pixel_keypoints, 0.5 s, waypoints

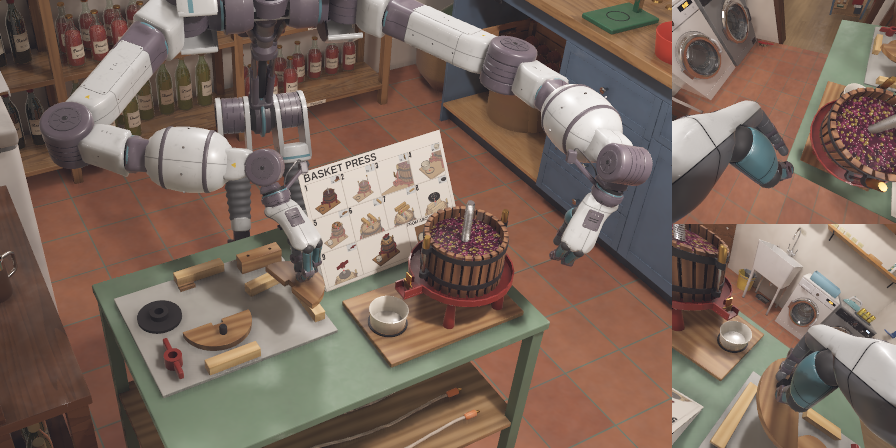R -73 103 1936, -1 80 60, 57 50 -65, 6, tips 20 40 153, 30 69 155, 6 65 153. L 490 51 1894, -18 35 92, 30 -87 39, 3, tips 21 -41 153, 24 -76 155, 9 -54 93. Base. Camera 1449, 3 -78 -62

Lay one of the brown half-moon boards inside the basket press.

R512432502513501495520503500t503518494i499486494m501497498 L743505500720524501718542500t500500500i501500499m500499499 B500500500
